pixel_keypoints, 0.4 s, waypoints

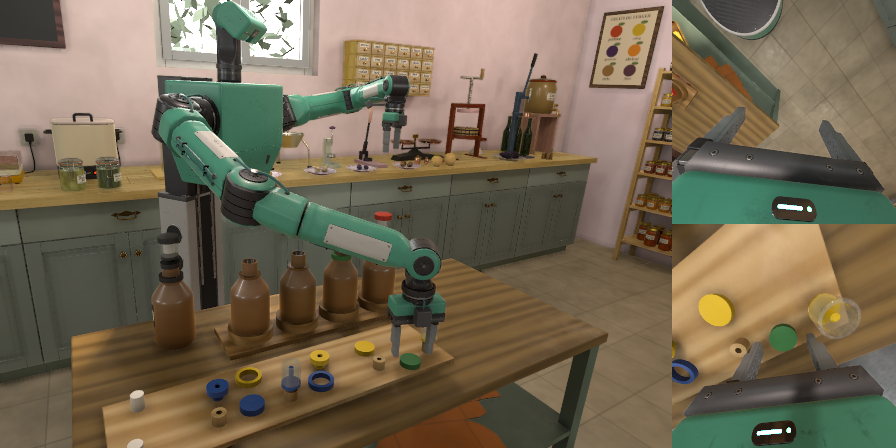R 163 268 945, -4 95 30, 98 -2 21, 65. L 197 -275 1572, -4 95 30, 41 -25 87, 110. Base. Camera 578, 4 -95 -30

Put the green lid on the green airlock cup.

R579623507 L557333500559381500548387500 B500500501
